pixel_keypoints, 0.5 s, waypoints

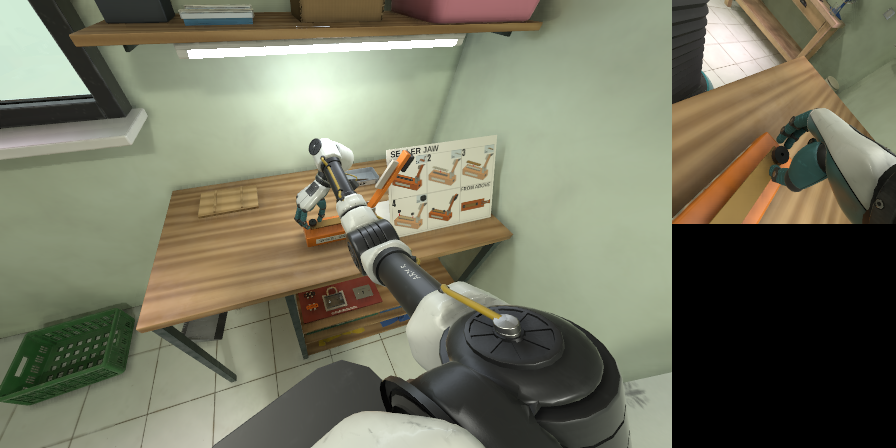R -76 -8 781, -2 68 73, -83 39 -39, 32, tips 15 23 124, 24 70 125, 7 70 125, -10 40 66, -21 39 60. Base. Head -34 45. Camera 1449, 2 -68 -73

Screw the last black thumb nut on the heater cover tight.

R474453501480492494472497507t500508499i500495500m500494500r500500499l500500500 B500500500 E501500
